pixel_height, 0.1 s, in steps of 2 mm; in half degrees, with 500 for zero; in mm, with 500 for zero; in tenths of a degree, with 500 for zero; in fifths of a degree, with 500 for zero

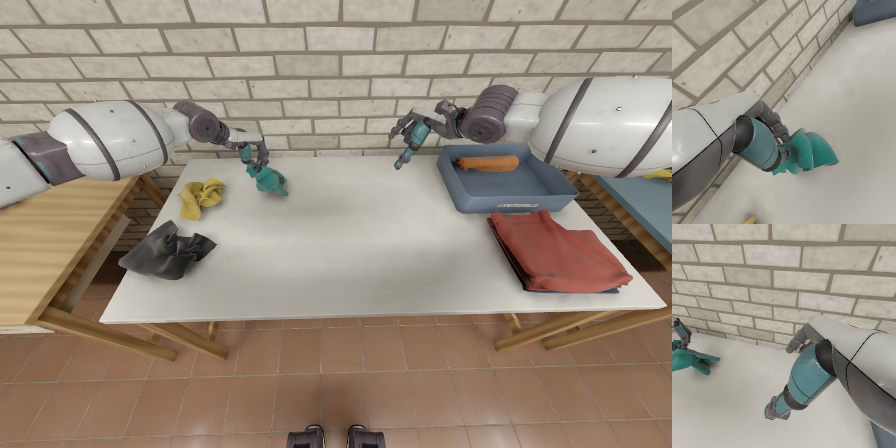R 175 410 600, -52 85 9, -2 -11 99, 69, tips 22 -4 153, 22 118 155, 9 54 93. L -270 533 672, 3 100 3, -49 4 -87, 4, tips 21 -50 151, 31 -73 154, 6 -75 155. Base. Head 0 52. Camera 1482, 0 79 62, 100 0 0

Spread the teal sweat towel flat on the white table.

R398142546507503513494t500505500i500495500m500500500 L257158491499501498496t503475489i499520492m501511495 B500500500 E500500
